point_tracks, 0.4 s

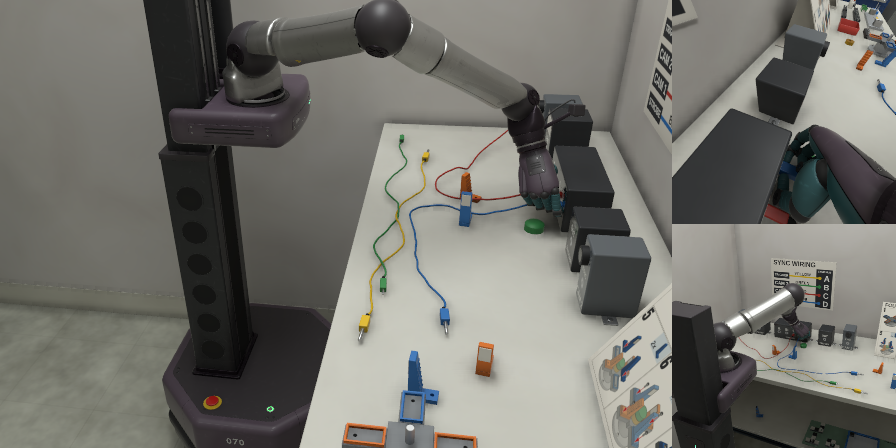R 462 -32 1368, 45 67 59, -14 71 -69, 7, tips 15 31 107, 18 61 109, 6 45 62, -10 42 56, -22 42 51. Base. Camera 718, -3 -86 -51
0: (541.7, 166.3, 1.297)
1: (556.3, 203.2, 1.377)
2: (557.5, 212.2, 1.358)
3: (0.015, 0.031, 0.107)
4: (0.018, 0.061, 0.109)
5: (0.006, 0.045, 0.062)
6: (-0.010, 0.042, 0.056)
7: (-0.022, 0.042, 0.051)
base: (0.000, 0.000, 0.000)

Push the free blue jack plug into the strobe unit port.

0: (533.5, 159.1, 1.277)
1: (549.6, 195.8, 1.359)
2: (550.5, 208.5, 1.333)
3: (0.016, 0.025, 0.107)
4: (0.017, 0.070, 0.108)
5: (0.006, 0.045, 0.070)
6: (-0.010, 0.041, 0.062)
7: (-0.022, 0.041, 0.055)
